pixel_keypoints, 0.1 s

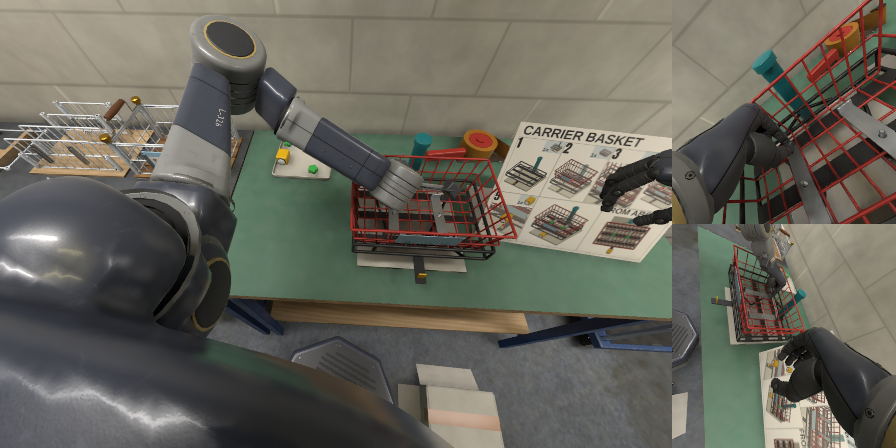R 479 -21 413, 1 53 85, -74 -57 36, 30, tips 15 24 124, 21 70 125, 4 69 125, -13 70 122, -27 72 109. L 148 -84 648, 7 39 92, -17 91 -38, 0, tips 16 -41 124, 17 -52 126, 6 -45 63, -10 -43 56, -22 -41 51. Base. Head 28 58. Camera 619, 0 -53 -85

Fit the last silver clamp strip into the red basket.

R871397500804491502773468498t500500500i500499500m500500500r500500500l500501500 L564407500556455500556445500t506456469i511547464m500500501r500500501l501500501 B500500500
